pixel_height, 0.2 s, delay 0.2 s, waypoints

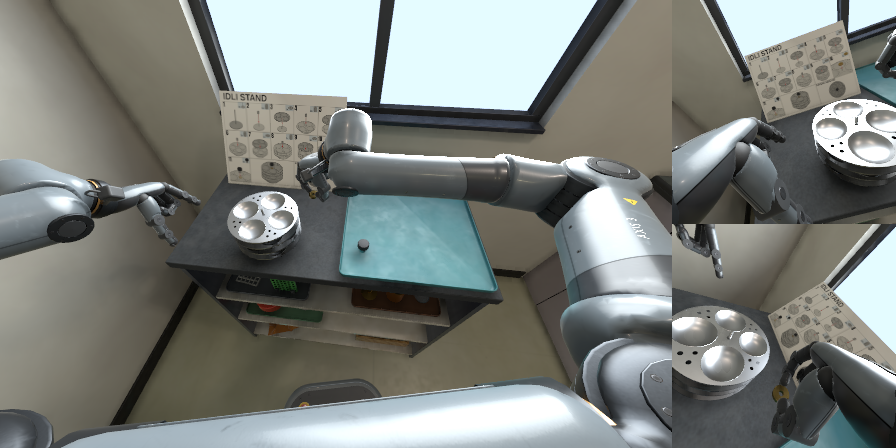R -55 388 427, -1 100 1, -60 -1 80, 8, tips 17 28 107, 25 60 110, 6 45 65, -13 42 58. L -353 388 339, 31 95 0, 7 -2 -100, 70, tips 17 13 121, 29 -105 124, 6 -43 74, -13 -40 67. Base. Head -5 50. Camera 545, 0 77 64, 100 0 0

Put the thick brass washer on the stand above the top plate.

R268199145501500500496t500502499i500495498m500500500r500499501 L182219157500500500501t500501500i500500501m500500500r500500499 B500500500
